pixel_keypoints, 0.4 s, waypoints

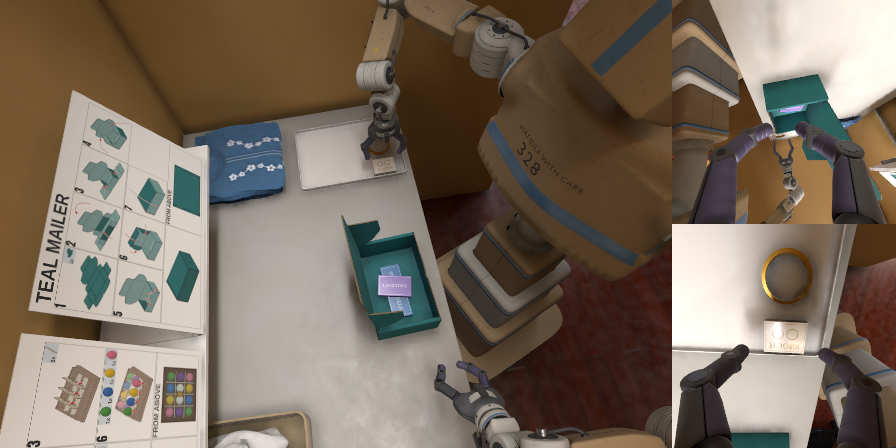R 146 -218 1294, 9 45 89, 98 -18 -1, 82, tips 0 -49 147, 0 49 147. L 249 309 904, -19 -27 94, -98 12 -16, 26, tips 0 21 146, 0 -21 147. Base. Camera 1942, -9 -45 -89

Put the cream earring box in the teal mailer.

R547376546529415542562406542t500500500i500500500 L643769500t500500500i500500500 B500500500
